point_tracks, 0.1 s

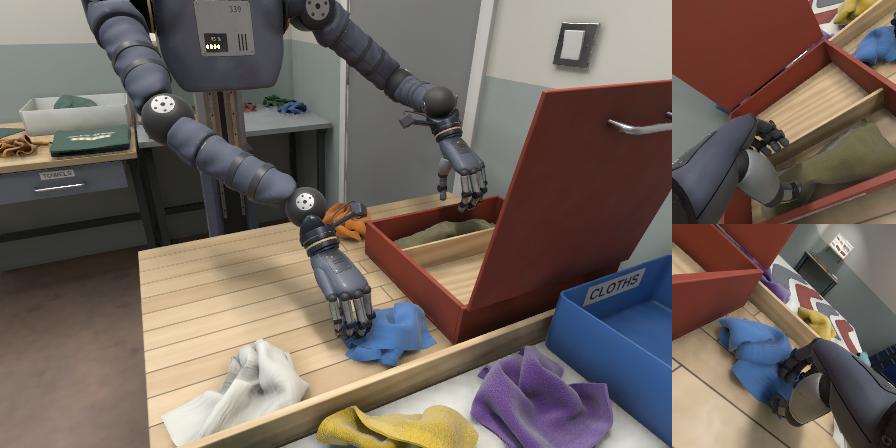R 32 175 717, 8 94 34, 53 24 -81, 25, tips 15 27 124, 21 67 125, 4 66 125, -12 61 122, -27 63 109. L 263 -53 924, -1 89 46, -48 -41 78, 50, tips 15 -14 124, 21 -79 125, 4 -79 125, -13 -79 122, -27 -82 110. Base. Camera 1304, 1 -89 -46
0: (348.1, 261.0, 0.677)
1: (346.1, 317.9, 0.736)
2: (360.7, 329.2, 0.699)
3: (0.015, 0.027, 0.124)
4: (0.021, 0.067, 0.125)
5: (0.004, 0.066, 0.125)
6: (-0.012, 0.061, 0.122)
7: (-0.027, 0.063, 0.109)
10: (460.5, 147.6, 0.868)
11: (441.8, 193.9, 0.951)
12: (463.6, 205.4, 0.896)
13: (0.015, -0.014, 0.124)
14: (0.021, -0.079, 0.125)
15: (0.004, -0.079, 0.125)
16: (-0.013, -0.079, 0.122)
17: (-0.027, -0.082, 0.110)
base: (0.000, 0.000, 0.000)

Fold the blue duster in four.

0: (349.8, 263.7, 0.673)
1: (346.7, 320.0, 0.733)
2: (361.7, 332.0, 0.697)
3: (0.015, 0.026, 0.124)
10: (460.6, 147.8, 0.868)
11: (441.9, 194.1, 0.950)
12: (463.7, 205.6, 0.896)
16: (-0.013, -0.080, 0.122)
